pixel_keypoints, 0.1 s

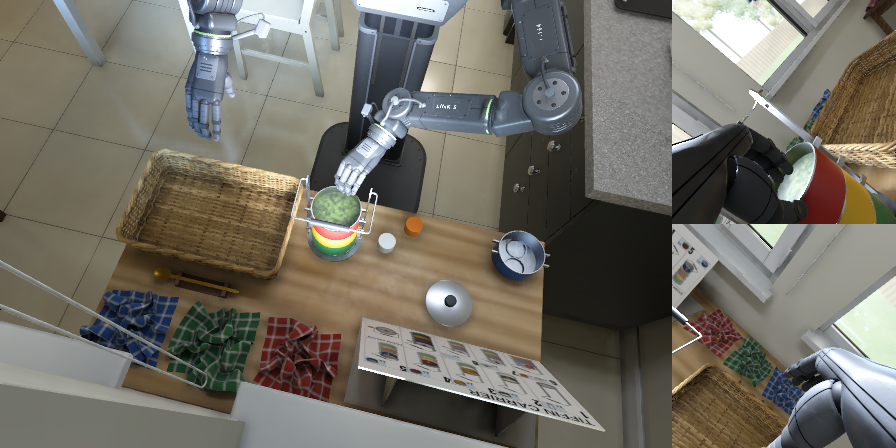R -206 -201 824, -4 42 91, -22 88 -42, 81, tips 13 -10 103, 18 89 104, 3 90 105, -11 90 102, -24 88 86. L 25 -93 1024, -25 70 67, 65 -39 65, 26, tips 13 -20 105, 18 -59 105, 3 -59 105, -11 -59 102, -23 -61 91. Base. Camera 1069, 4 -42 -91

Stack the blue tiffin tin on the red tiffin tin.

R373263500395303500378368500 L527371499517432497506441501t500500500i500499500m500499500r500500500l500500500 B500500500
